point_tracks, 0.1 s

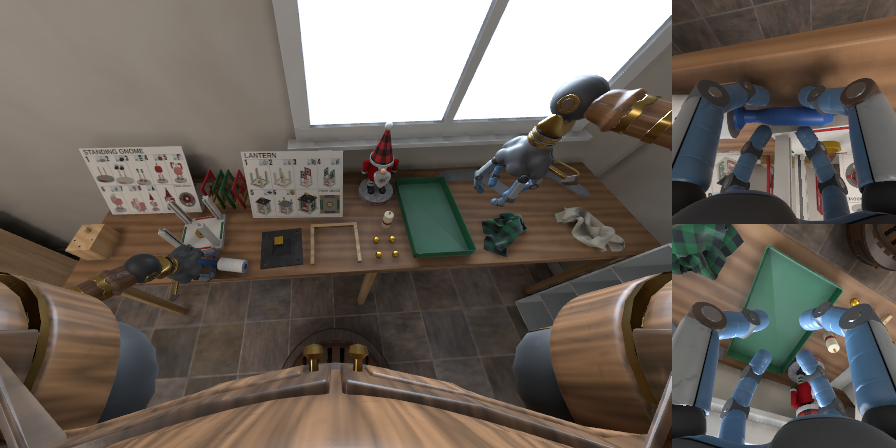R 491 -102 692, 0 54 84, -97 -21 14, 54, tips 0 -37 179, 37 1 179, 0 37 179, -37 0 179. L -522 154 903, 6 11 99, -78 63 -2, 52, tips 0 36 179, 36 0 179, 0 -35 179, -36 0 178. Base. Head 0 57. Camera 869, 0 -54 -84
0: (521.2, 159.9, 0.590)
1: (506.9, 192.4, 0.687)
2: (481.4, 187.8, 0.697)
3: (0.000, -0.037, 0.179)
4: (0.037, 0.001, 0.179)
5: (0.000, 0.037, 0.179)
6: (-0.037, 0.000, 0.179)
10: (183.9, 263.2, 0.784)
11: (198.5, 266.7, 0.902)
12: (212.6, 255.5, 0.904)
13: (0.000, 0.036, 0.179)
14: (0.036, 0.000, 0.179)
15: (0.000, -0.035, 0.179)
16: (-0.036, 0.000, 0.178)
base: (0.000, 0.000, 0.000)
head: (-0.001, 0.993)

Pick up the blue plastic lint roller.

0: (521.2, 159.9, 0.591)
1: (506.9, 192.4, 0.687)
2: (481.3, 187.8, 0.697)
4: (0.038, 0.001, 0.179)
10: (183.9, 263.3, 0.784)
11: (198.8, 266.5, 0.902)
12: (212.2, 255.8, 0.903)
13: (0.000, 0.033, 0.179)
14: (0.034, 0.000, 0.179)
15: (0.000, -0.033, 0.179)
16: (-0.034, 0.000, 0.178)
